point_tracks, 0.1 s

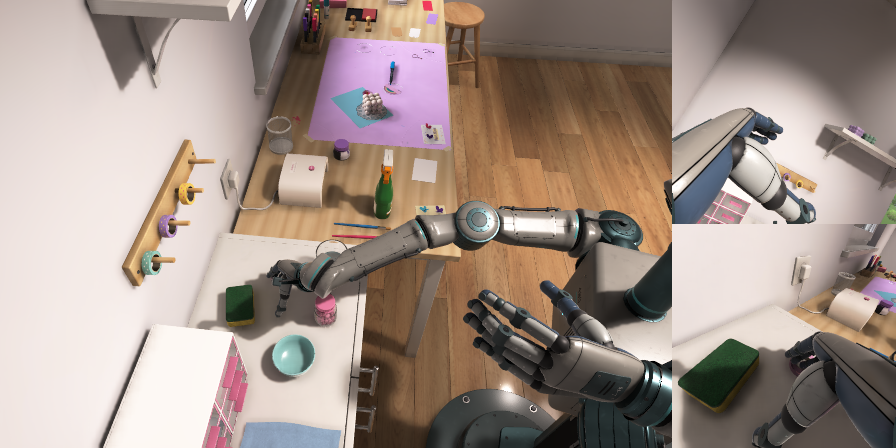R -149 167 1151, -43 70 56, -24 -69 68, 93, tips 15 -10 122, 21 103 119, 4 105 123, -13 106 119, -28 102 98. L 205 80 528, -44 -59 67, 85 -4 53, 93, tips 15 10 122, 21 -103 119, 4 -105 123, -13 -106 119, -28 -102 98. Camera 1027, 0 -64 -77
0: (293.0, 259.0, 1.084)
1: (277.9, 310.5, 1.113)
2: (270.6, 273.8, 1.190)
3: (0.015, -0.010, 0.122)
4: (0.021, 0.103, 0.119)
5: (0.004, 0.105, 0.123)
6: (-0.013, 0.106, 0.119)
7: (-0.028, 0.102, 0.098)
10: (607.2, 383.0, 0.447)
11: (548.8, 289.3, 0.558)
12: (483.6, 301.2, 0.498)
13: (0.015, 0.010, 0.122)
14: (0.021, -0.103, 0.119)
15: (0.004, -0.105, 0.123)
16: (-0.013, -0.106, 0.119)
17: (-0.028, -0.102, 0.098)

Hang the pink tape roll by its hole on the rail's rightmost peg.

0: (298.7, 263.2, 1.078)
1: (281.2, 314.1, 1.107)
2: (277.3, 276.9, 1.186)
5: (0.003, 0.103, 0.124)
6: (-0.013, 0.105, 0.119)
10: (606.7, 382.5, 0.447)
11: (548.4, 289.0, 0.558)
12: (483.2, 300.8, 0.498)
